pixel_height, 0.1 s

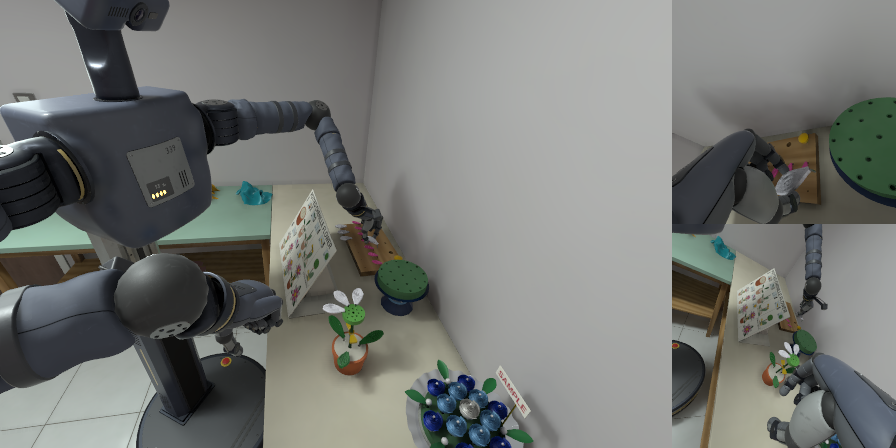R -119 398 297, 0 100 1, 38 0 92, 17, tips 15 24 124, 16 69 125, 6 43 74, -10 40 66, -21 39 60. L 148 588 853, 2 100 2, -75 3 -66, 12, tips 15 -27 124, 15 -65 125, 7 -43 71, -10 -41 63, -21 -40 56. Base. Camera 802, 2 53 85, 100 -5 0

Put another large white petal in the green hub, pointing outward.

R246336404500500500501t500500500i500500500m500501499r500500500l500500500 L372239230498531501496t500497499i500503499m500500501r500500501l501500500 B500500500
